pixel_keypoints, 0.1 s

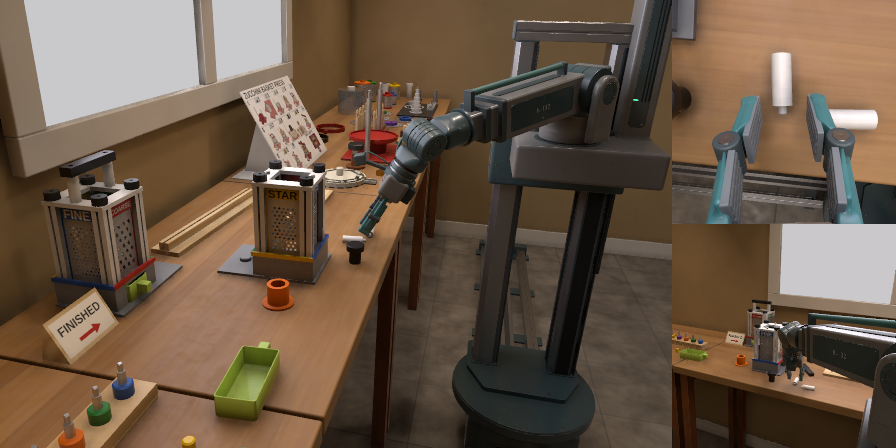R 69 1 1241, -51 78 37, 11 -37 92, 34. Base. Camera 508, 2 -93 -37

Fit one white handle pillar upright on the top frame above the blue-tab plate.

R558438501528509501529494501
